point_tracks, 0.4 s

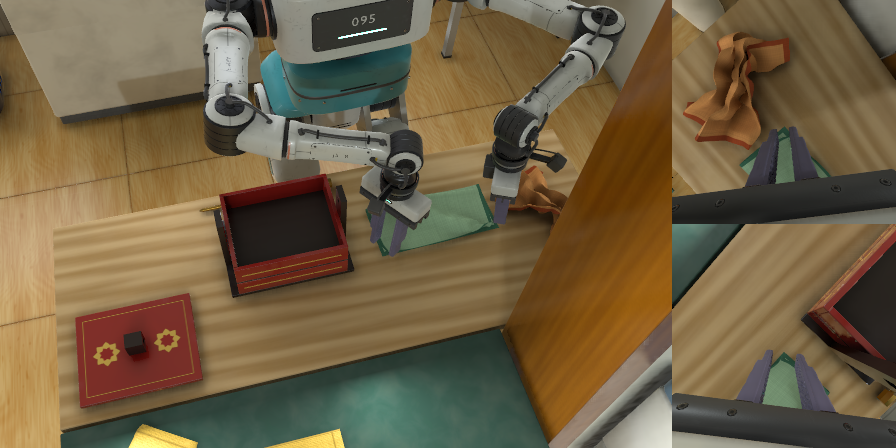R 99 37 1383, -7 61 79, -76 -55 36, 36. L 339 -23 1424, 9 57 81, -28 80 -53, 18. Base. Camera 1227, 1 -55 -84
0: (392.6, 203.1, 1.289)
1: (395.5, 249.2, 1.373)
2: (373.3, 233.5, 1.393)
10: (506.2, 175.0, 1.327)
11: (498.6, 219.1, 1.414)
12: (501.4, 204.4, 1.434)
base: (0.000, 0.000, 0.000)

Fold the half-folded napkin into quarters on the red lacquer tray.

0: (393.6, 193.7, 1.279)
1: (390.8, 242.5, 1.360)
2: (378.9, 220.6, 1.390)
10: (506.2, 166.0, 1.316)
11: (503.3, 213.6, 1.399)
12: (494.4, 191.8, 1.431)
